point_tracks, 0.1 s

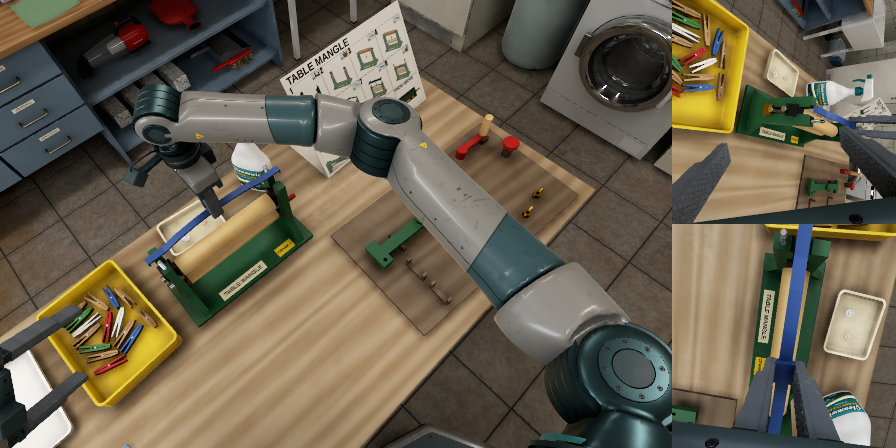R -248 -35 863, 5 49 87, -67 -63 39, 20. L -429 202 703, 28 -35 89, 17 -90 -41, 128. Base. Camera 994, -4 -49 -87
0: (191.1, 169.9, 0.758)
1: (217.0, 211.7, 0.855)
2: (205.7, 199.3, 0.870)
10: (1.6, 399.4, 0.596)
11: (69.0, 309.7, 0.673)
12: (76.3, 380.5, 0.733)
base: (0.000, 0.000, 0.000)

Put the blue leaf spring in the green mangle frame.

0: (192.4, 171.9, 0.763)
1: (215.0, 210.2, 0.864)
2: (209.2, 203.8, 0.872)
10: (1.8, 399.3, 0.595)
11: (69.2, 309.5, 0.672)
12: (76.5, 380.3, 0.732)
